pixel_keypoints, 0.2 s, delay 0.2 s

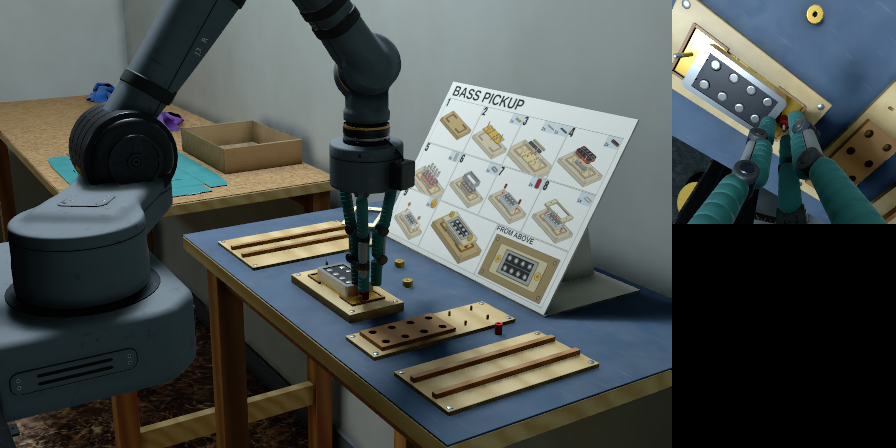R 42 77 1209, 1 95 31, 94 -11 32, 16. Base. Camera 493, -1 -95 -31

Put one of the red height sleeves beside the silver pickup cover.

R530446496 B500500500
